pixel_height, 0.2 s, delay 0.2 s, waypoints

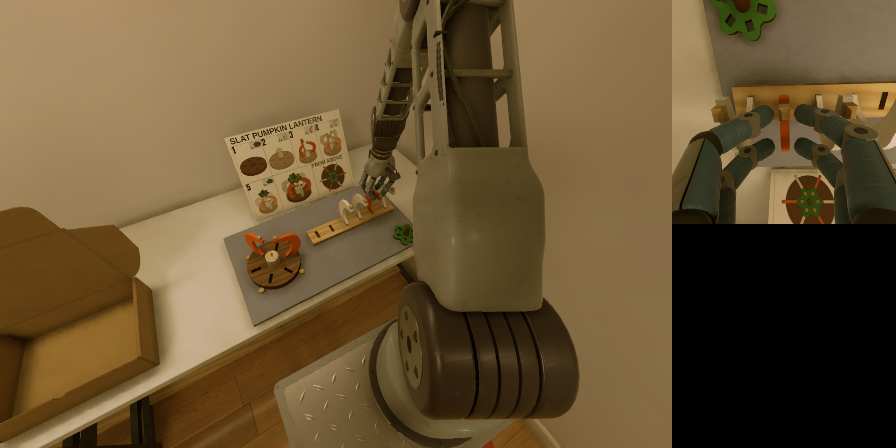R 133 609 635, 0 100 0, -88 0 -48, 18, tips 19 -16 146, 18 18 147, -18 18 147, -18 -18 147. Base. Head -27 51. Camera 746, 0 78 63, 100 0 0

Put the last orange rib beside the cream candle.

R374191131500500500491t500505500i500495500m500495500r500506500 B500500501
